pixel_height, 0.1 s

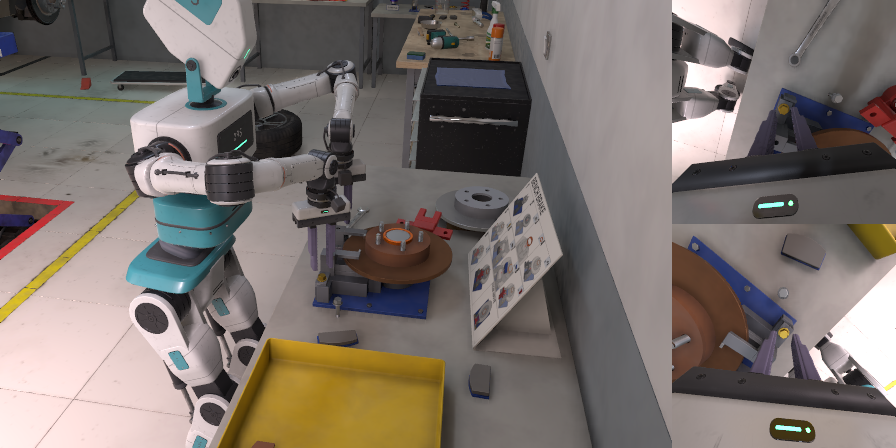R -32 799 1305, 0 100 0, -94 0 -34, 28. L 13 801 1538, 0 100 0, 94 0 33, 27. Base. Camera 909, 0 47 88, 100 0 0

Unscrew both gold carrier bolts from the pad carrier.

R321262110501501500500 L339219108 B500500500
